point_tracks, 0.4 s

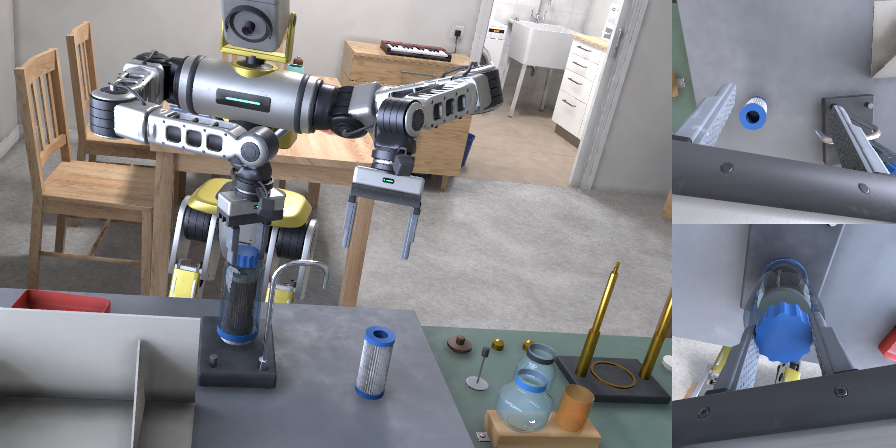R -165 56 1294, -14 90 40, -81 12 -57, 45. L 65 35 1136, -19 98 6, -98 -19 8, 85. Base. Camera 796, 14 -91 -40
0: (251.4, 193.2, 1.245)
1: (260.6, 251.0, 1.312)
2: (229.0, 256.2, 1.275)
10: (389.3, 171.6, 1.128)
11: (343.2, 238.7, 1.140)
12: (407.3, 251.3, 1.131)
base: (0.000, 0.000, 0.000)

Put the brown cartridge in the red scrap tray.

0: (252.4, 180.1, 1.236)
1: (259.5, 239.3, 1.300)
2: (232.4, 243.5, 1.268)
10: (389.2, 171.6, 1.128)
11: (343.1, 238.7, 1.140)
12: (407.2, 251.3, 1.132)
